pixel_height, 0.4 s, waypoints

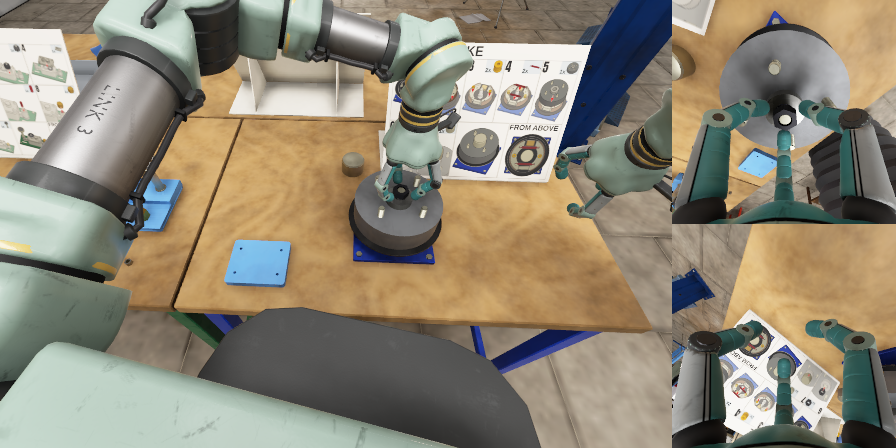R 433 399 367, 18 91 38, -98 21 -5, 56, tips 0 -36 146, 31 18 146, -31 18 147. L 123 427 393, 0 100 0, 90 0 -43, 39, tips 0 28 146, 24 -14 146, -24 -14 146. Base. Head 13 54. Camera 564, 0 81 59, 100 0 0

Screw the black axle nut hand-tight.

R580187166499499501499t500500500i500499500m500500500 L400188137500378499501t500500501i500500500m500500500 B500500501
